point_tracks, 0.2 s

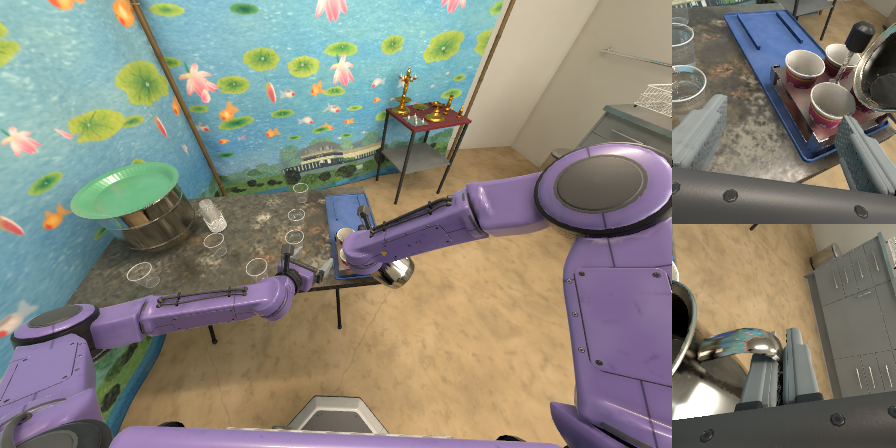R 184 24 637, 61 -17 77, 57 -58 -58, 8. L -67 102 680, 38 -31 87, 91 31 -29, 94. Base. Head 2 47. Camera 718, 0 -68 -73
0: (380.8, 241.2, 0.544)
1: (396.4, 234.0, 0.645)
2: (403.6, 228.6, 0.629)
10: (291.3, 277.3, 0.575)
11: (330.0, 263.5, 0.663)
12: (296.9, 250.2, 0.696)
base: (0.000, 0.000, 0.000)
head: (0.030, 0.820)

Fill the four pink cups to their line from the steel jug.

0: (380.4, 240.5, 0.541)
1: (397.0, 232.9, 0.640)
2: (402.2, 228.9, 0.628)
10: (291.1, 277.6, 0.574)
11: (329.9, 263.6, 0.663)
12: (296.8, 250.3, 0.695)
